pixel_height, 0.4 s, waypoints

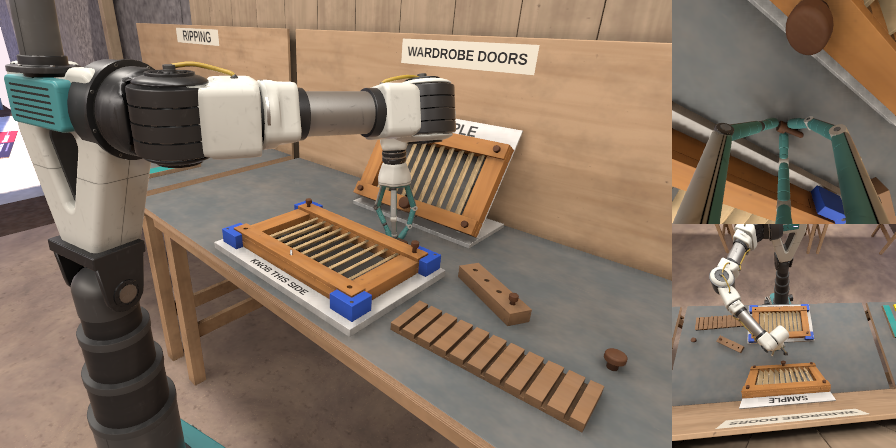R 161 534 1068, 7 100 -6, 75 -9 -65, 16, tips 0 -16 201, 11 6 201, -12 7 200. Base. Camera 549, 0 42 91, 100 0 0

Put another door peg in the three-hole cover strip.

R395236013500500500484t500508498i494496498m505497499 B500500500
